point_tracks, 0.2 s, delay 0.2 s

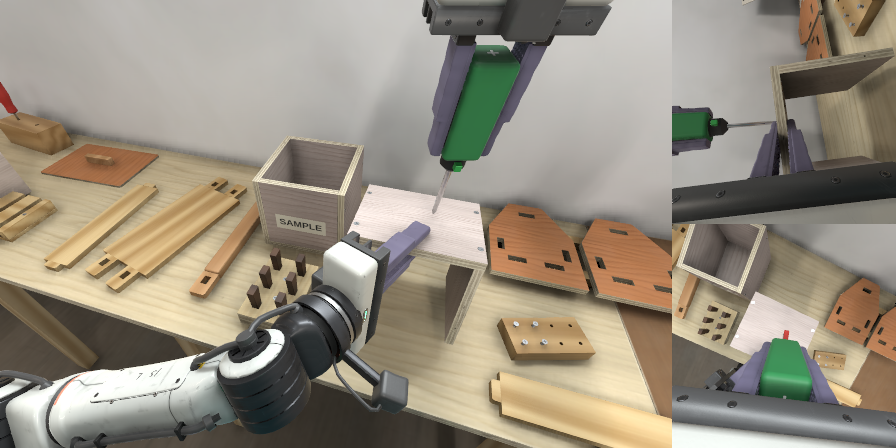R 138 -92 359, 0 62 79, 100 0 0, 42. L 108 18 431, 64 -42 64, -5 81 58, 12. Base. Head 0 43. Camera 497, 0 -73 -68
0: (503.7, 20.4, 0.264)
1: (431.3, 140.1, 0.359)
2: (486.8, 140.3, 0.359)
10: (362.9, 285.4, 0.353)
11: (413.2, 245.8, 0.440)
12: (417.8, 227.1, 0.421)
base: (0.000, 0.000, 0.000)
head: (0.001, 0.751)

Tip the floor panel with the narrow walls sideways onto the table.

0: (634.7, 6.7, 0.248)
1: (523.9, 127.2, 0.351)
2: (571.6, 127.2, 0.350)
10: (386.1, 223.0, 0.321)
11: (428.9, 223.6, 0.418)
12: (432.2, 208.6, 0.414)
head: (0.003, 0.751)
